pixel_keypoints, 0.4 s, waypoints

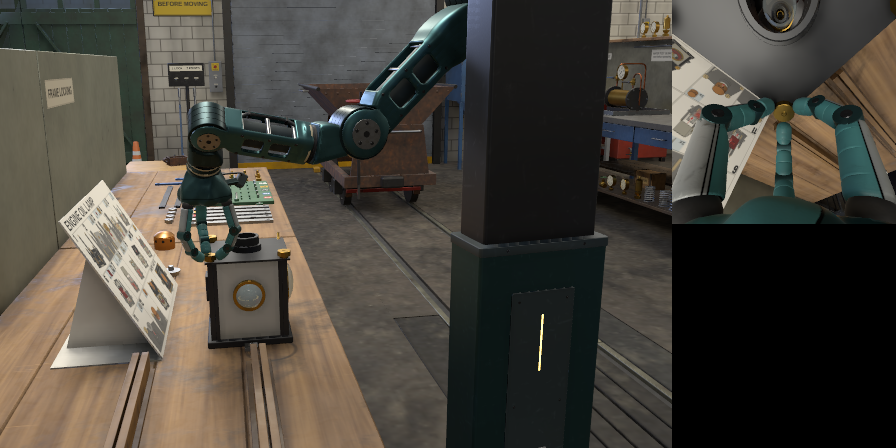R -232 51 1223, 2 97 23, 37 20 -91, 25, tips 0 -21 151, 18 10 151, -18 10 151. Base. Camera 517, -1 -97 -23

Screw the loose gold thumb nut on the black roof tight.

R369443501366536500380545502t500499501i501500501m499501501 B500500500
